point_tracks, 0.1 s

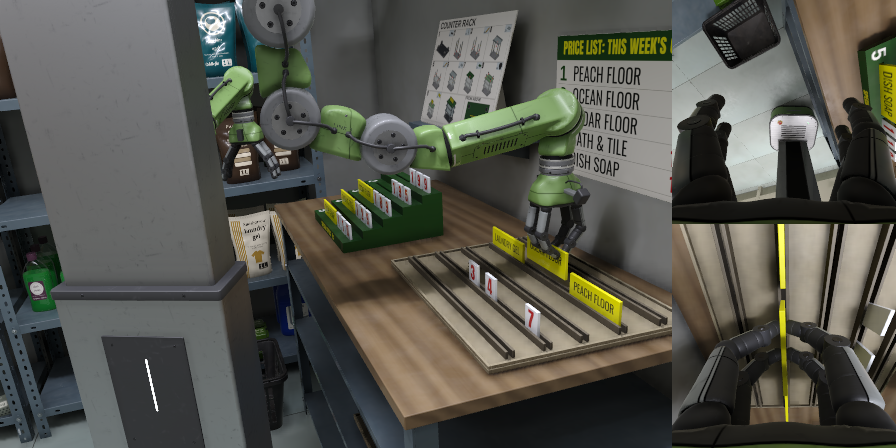R 414 47 1059, 9 95 31, -97 16 -18, 0, tips 19 -9 146, 18 7 146, -18 7 146, -18 -9 146. L -243 -143 1598, 9 95 31, 98 -2 -21, 126, tips 18 74 147, 18 -74 147, -18 -74 147, -18 74 147. Base. Camera 503, -9 -95 -31
0: (554.8, 186.6, 1.023)
1: (557.9, 246.8, 1.061)
2: (548.4, 248.5, 1.058)
3: (0.019, -0.009, 0.146)
4: (0.018, 0.007, 0.146)
5: (-0.018, 0.007, 0.146)
6: (-0.018, -0.009, 0.146)
10: (244.4, 131.2, 1.561)
11: (274.6, 171.9, 1.582)
12: (226.4, 174.1, 1.613)
13: (0.018, 0.074, 0.147)
14: (0.018, -0.074, 0.147)
15: (-0.018, -0.074, 0.147)
16: (-0.018, 0.074, 0.147)
base: (0.000, 0.000, 0.000)

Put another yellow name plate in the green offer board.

0: (543.8, 185.5, 1.026)
1: (546.7, 245.6, 1.065)
2: (537.0, 247.3, 1.061)
3: (0.019, 0.007, 0.138)
4: (0.018, -0.016, 0.133)
5: (-0.018, -0.016, 0.133)
6: (-0.018, 0.015, 0.133)
10: (244.3, 131.3, 1.561)
11: (274.5, 171.9, 1.582)
12: (226.3, 174.1, 1.613)
